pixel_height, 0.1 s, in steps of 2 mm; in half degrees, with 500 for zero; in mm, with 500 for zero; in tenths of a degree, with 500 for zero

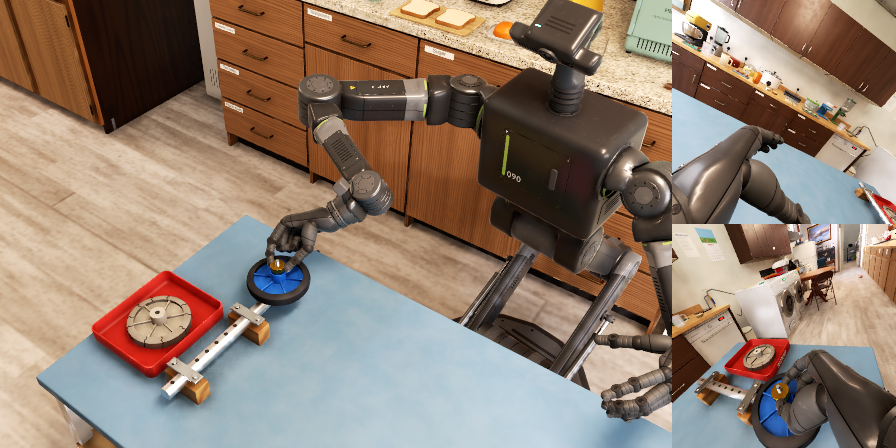R -106 938 959, -41 62 -67, -85 1 52, 7, tips 11 36 121, 15 72 124, 7 45 63, -10 43 56, -22 42 51. L 396 824 624, -92 35 17, 21 10 97, 96, tips 15 12 123, 21 -106 124, 4 -106 125, -13 -107 122, -28 -104 102. Base. Camera 1899, 0 66 75, 100 0 0

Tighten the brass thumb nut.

R279263480500488500493t504513496i502481496m500500500r500500500l500500500 L605367537500500500500 B500500500
